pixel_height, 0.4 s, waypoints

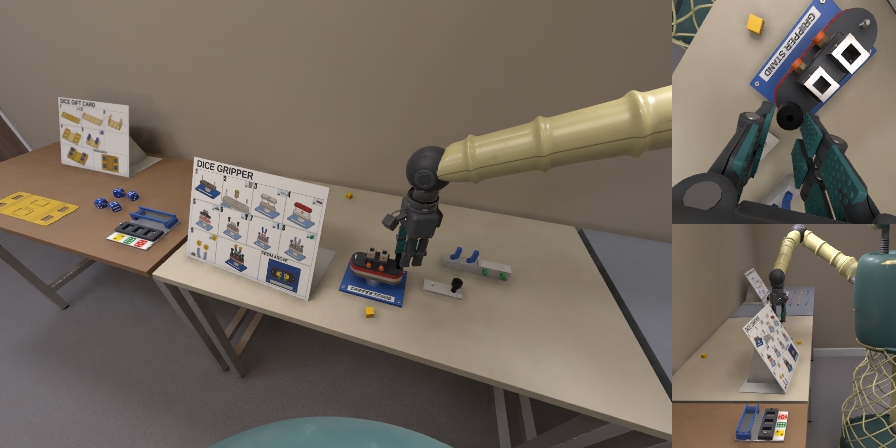R 178 476 444, 1 100 0, -10 1 99, 30. Base. Camera 607, 0 65 76, 100 0 0

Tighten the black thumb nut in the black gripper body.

R403249131499401501500 B500500500
